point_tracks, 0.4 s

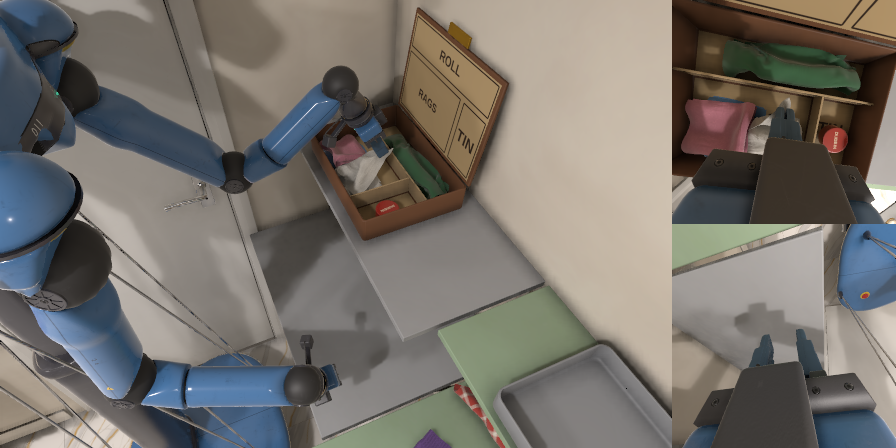R -23 374 1100, 19 28 94, -92 40 7, 35. L 107 -178 1107, 44 46 77, 36 69 -62, 2. Base. Camera 1196, -5 -65 -75
0: (313.5, 382.0, 0.988)
1: (335.7, 375.5, 1.099)
2: (314.7, 384.1, 1.102)
10: (359.8, 116.7, 1.015)
11: (381.6, 151.5, 1.100)
12: (377.8, 146.1, 1.114)
base: (0.000, 0.000, 0.000)

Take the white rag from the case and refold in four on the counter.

0: (313.3, 382.0, 0.987)
1: (335.6, 375.5, 1.099)
2: (314.6, 384.1, 1.102)
10: (349.2, 111.2, 0.980)
11: (378.8, 142.6, 1.062)
12: (375.0, 137.3, 1.075)
